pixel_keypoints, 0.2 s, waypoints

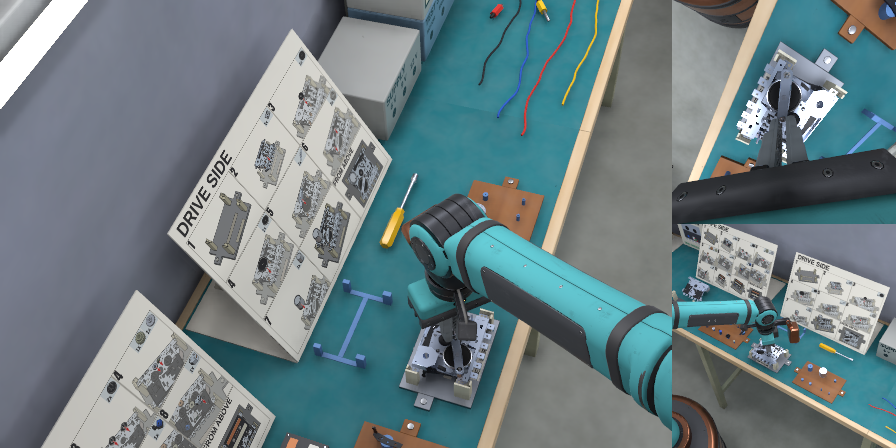R 166 151 1347, 10 61 79, -92 35 -15, 7. Camera 2014, -10 -61 -79

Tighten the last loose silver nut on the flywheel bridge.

R618585500626657497610653504
